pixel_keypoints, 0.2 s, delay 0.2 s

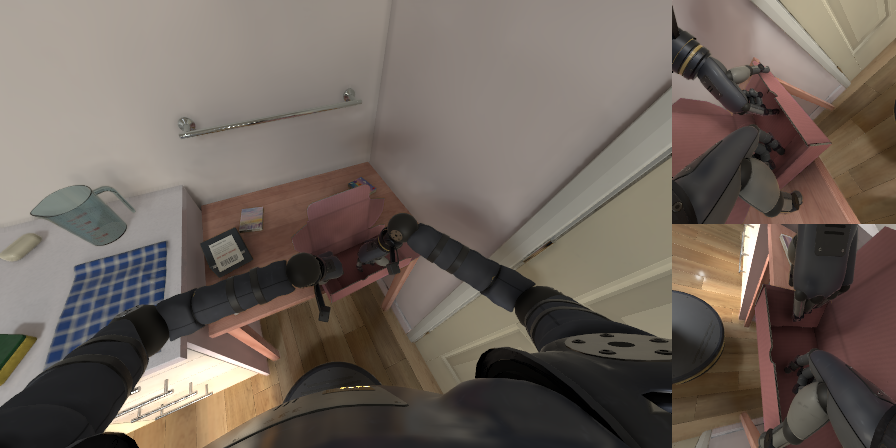R 126 148 722, 31 64 71, -92 3 38, 63, tips 15 -8 123, 15 95 126, 6 43 75, -10 41 66, -21 39 60. L -41 164 684, -34 40 85, -86 23 -46, 37, tips 15 -11 124, 15 -84 126, 6 -43 74, -10 -40 66, -22 -39 60. Base. Head -10 52. Camera 691, 0 -62 -79

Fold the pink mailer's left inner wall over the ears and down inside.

R529539517553570507525569515t499501500i500507498m500500500r500500500l500500500 L499565507478582507492575502t500500500i501506499m500500499r500500500l500500500 B500500500
